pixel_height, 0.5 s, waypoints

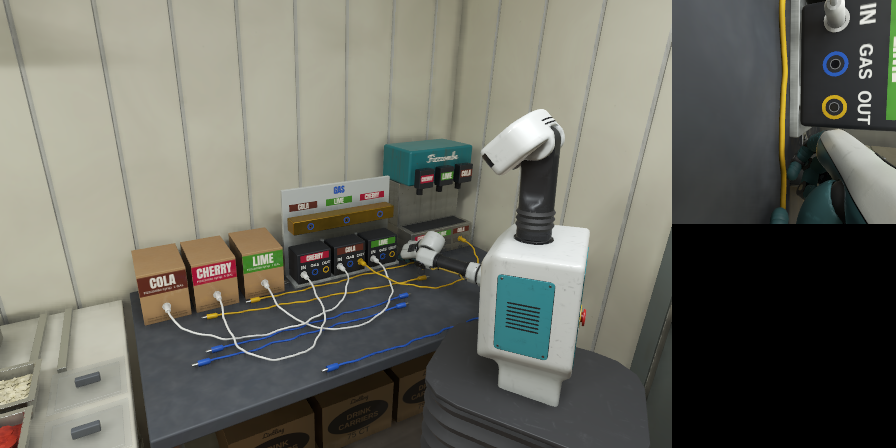R 314 752 1561, 35 73 59, -87 0 50, 17, tips 17 24 106, 17 69 107, 6 44 74, -10 41 66, -21 39 60. Base. Camera 753, 0 35 94, 100 0 0

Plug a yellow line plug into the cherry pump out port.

R426267002500536501499t501500500i499500500m500500500r500500500l501500500 B500500500
